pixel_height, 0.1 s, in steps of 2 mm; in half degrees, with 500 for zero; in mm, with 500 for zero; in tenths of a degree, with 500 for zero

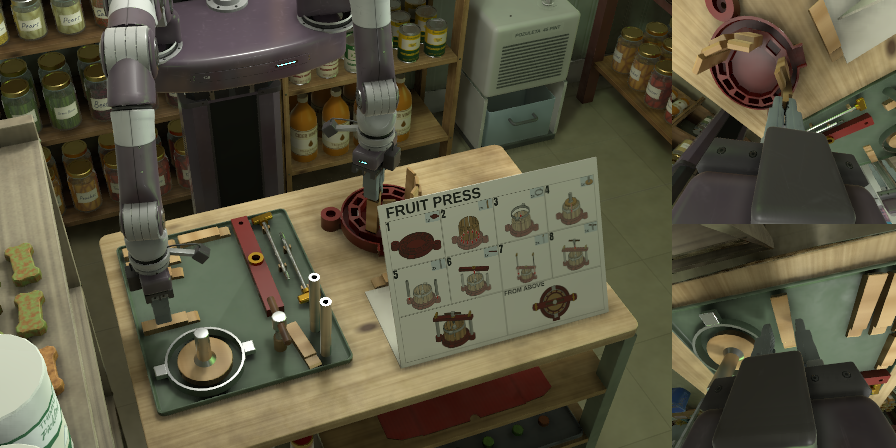R -311 1238 1059, 0 100 0, -33 0 94, 32. L 77 1150 1285, 0 100 1, -47 1 -88, 7. Base. Camera 2173, 0 69 72, 100 -1 0

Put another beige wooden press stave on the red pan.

R160310464500499500500 L372191509500500500493
